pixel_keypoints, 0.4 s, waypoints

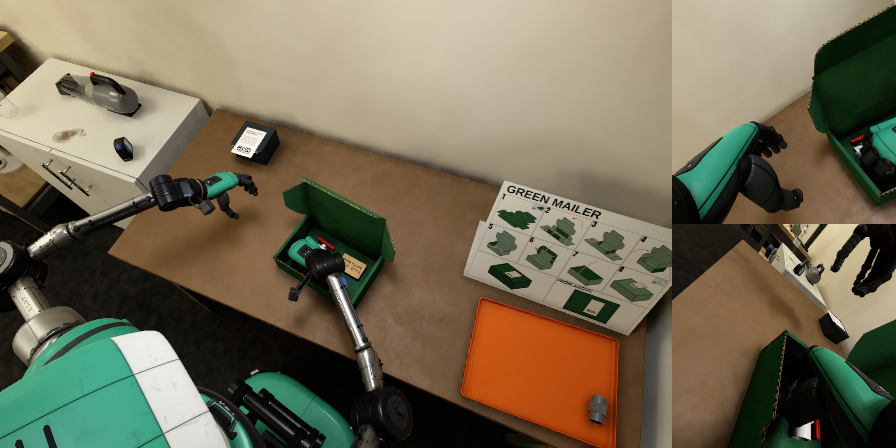R -91 114 1083, 7 36 93, -72 -62 30, 20, tips 14 30 124, 23 64 125, 4 66 125, -13 60 122, -28 61 110. L -244 -55 1001, 31 47 83, -52 81 -26, 63, tips 15 -8 124, 21 -86 125, 4 -86 125, -13 -86 122, -27 -88 109. Base. Camera 1027, -7 -48 -87

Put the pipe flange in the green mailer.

R461539500474565499462549501t500498500i501503500m500502500r500502500l500502500 L383429500398488499418447501t500499500i500500500m500500500r500500500l500501500 B500500500
